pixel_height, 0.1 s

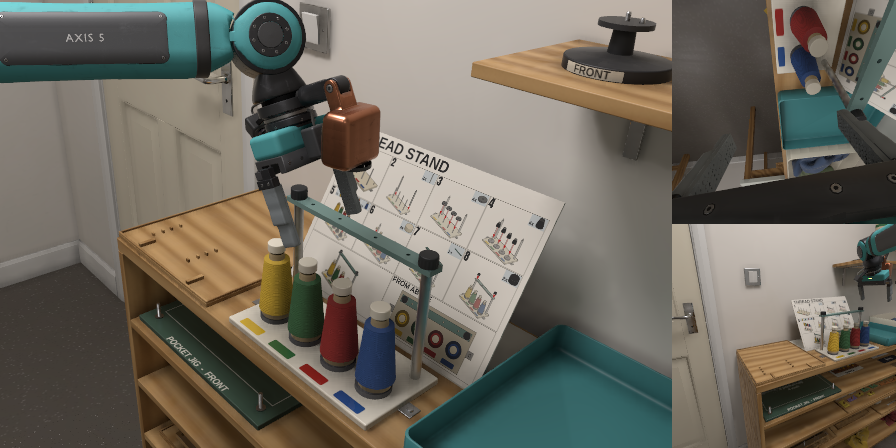R -2 370 732, 33 91 -27, 62 0 79, 110. Camera 648, 2 46 89, 100 -4 0

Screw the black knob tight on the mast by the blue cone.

R310216285501448501500
